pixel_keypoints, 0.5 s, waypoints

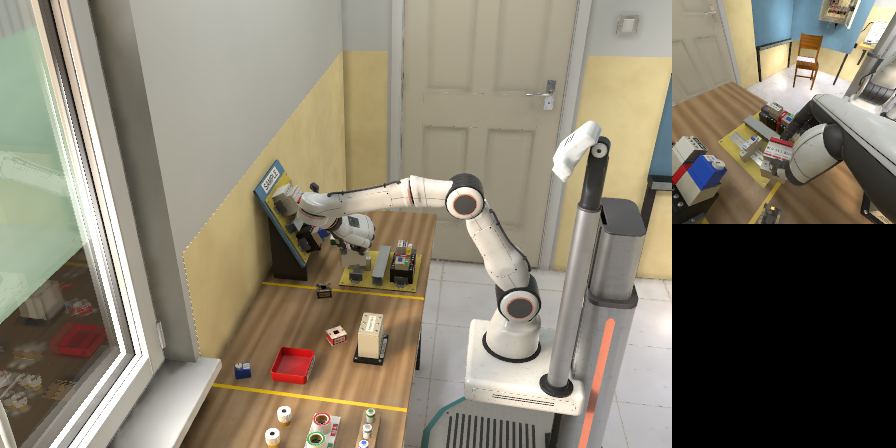R 54 65 2008, -6 53 85, 99 -9 12, 23, tips 21 36 176, 22 96 178, 9 64 89, -15 61 79, -31 60 72. Camera 1215, -3 -87 -49

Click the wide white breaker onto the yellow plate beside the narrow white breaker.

R514509539514536540522537535t503524494i503477494m500500500r500500500l501499501
